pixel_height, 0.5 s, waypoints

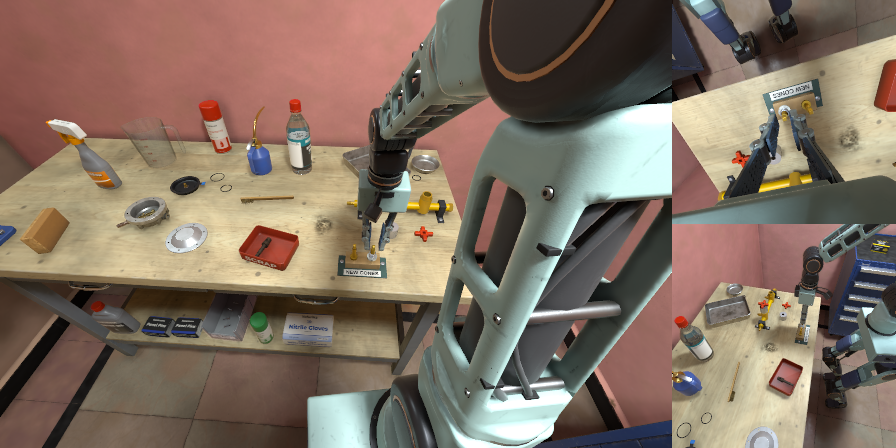R 91 495 409, 0 100 -1, -100 0 7, 21. Camera 591, 0 73 68, 100 0 0

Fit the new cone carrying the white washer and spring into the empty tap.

R373243086
